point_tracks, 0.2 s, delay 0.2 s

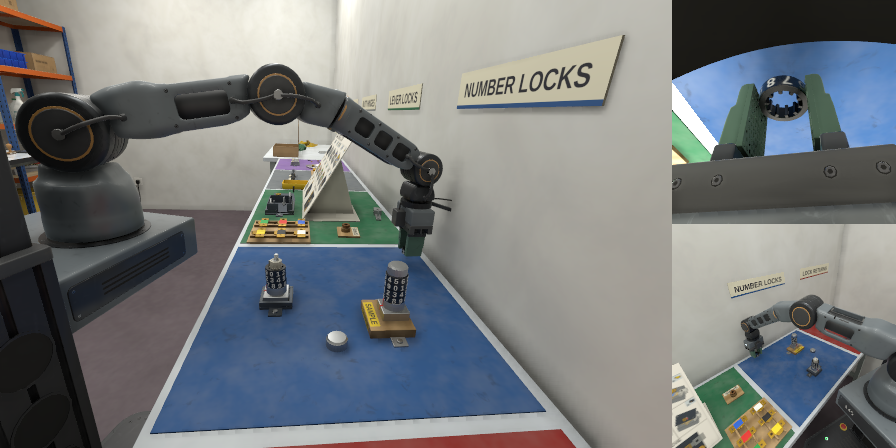R 175 55 764, -5 94 33, 16 33 -93, 34. Base. Camera 338, 5 -94 -32
0: (415.5, 197.2, 0.724)
1: (404.6, 241.8, 0.789)
2: (413.1, 250.9, 0.738)
base: (0.000, 0.000, 0.000)

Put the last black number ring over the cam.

0: (387.7, 177.6, 0.660)
1: (380.7, 230.5, 0.709)
2: (382.5, 233.8, 0.690)
